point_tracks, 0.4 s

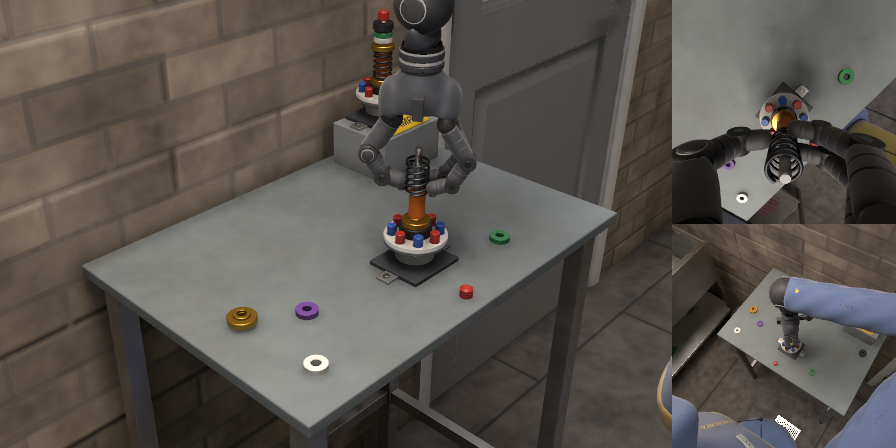R 115 -52 1213, 1 87 50, 99 6 -14, 21, tips 0 -25 158, 15 13 159, -15 24 160. Camera 686, -1 -87 -50
0: (418.9, 107.6, 1.153)
1: (401.5, 185.8, 1.216)
2: (430.4, 187.4, 1.210)
3: (0.000, -0.025, 0.158)
4: (0.015, 0.013, 0.159)
5: (-0.015, 0.024, 0.160)

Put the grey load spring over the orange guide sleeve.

0: (418.9, 111.8, 1.155)
1: (406.6, 189.9, 1.217)
2: (425.0, 190.9, 1.213)
3: (0.000, -0.020, 0.157)
4: (0.015, 0.011, 0.158)
5: (-0.015, 0.019, 0.158)
